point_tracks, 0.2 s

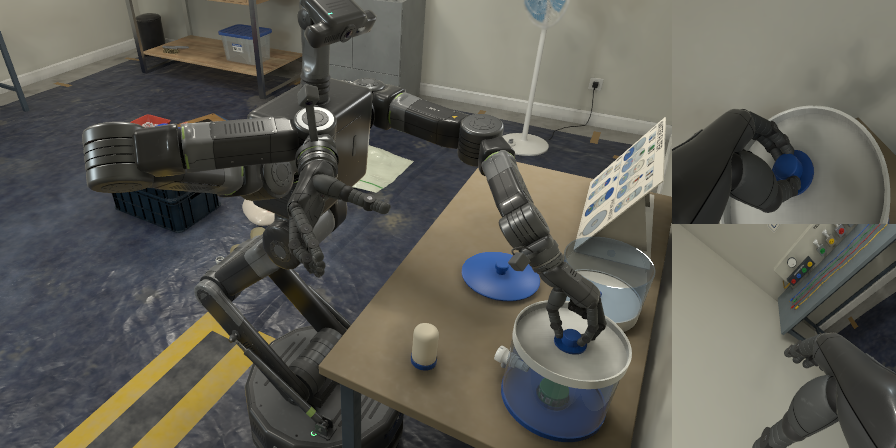R 18 10 710, 67 52 -52, -74 56 -39, 96, tips 15 -12 123, 21 106 124, 4 106 125, -13 107 122, -28 104 102. L 440 207 1012, 5 93 36, -85 -15 51, 23, tips 15 -28 124, 23 -66 125, 6 -67 125, -10 -43 56, -22 -42 51. Base. Camera 940, -3 -83 -56
0: (291.3, 185.7, 0.773)
1: (379.9, 206.4, 0.732)
2: (315.5, 256.1, 0.688)
3: (0.015, -0.012, 0.123)
4: (0.021, 0.106, 0.124)
5: (0.004, 0.106, 0.125)
6: (-0.013, 0.107, 0.122)
7: (-0.028, 0.104, 0.102)
10: (577.3, 276.1, 0.969)
11: (558.0, 330.8, 1.023)
12: (582.8, 336.7, 1.001)
13: (0.015, -0.028, 0.124)
14: (0.023, -0.066, 0.125)
15: (0.006, -0.067, 0.125)
16: (-0.010, -0.043, 0.056)
17: (-0.022, -0.042, 0.051)
base: (0.000, 0.000, 0.000)

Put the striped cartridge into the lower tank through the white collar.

0: (291.4, 185.8, 0.773)
1: (380.0, 206.6, 0.732)
2: (315.6, 256.1, 0.687)
10: (576.6, 277.8, 0.972)
11: (561.8, 333.3, 1.022)
12: (578.0, 337.1, 1.007)
13: (0.020, -0.062, 0.109)
14: (0.020, -0.046, 0.118)
15: (0.005, -0.048, 0.117)
16: (-0.011, -0.042, 0.056)
17: (-0.021, -0.041, 0.052)
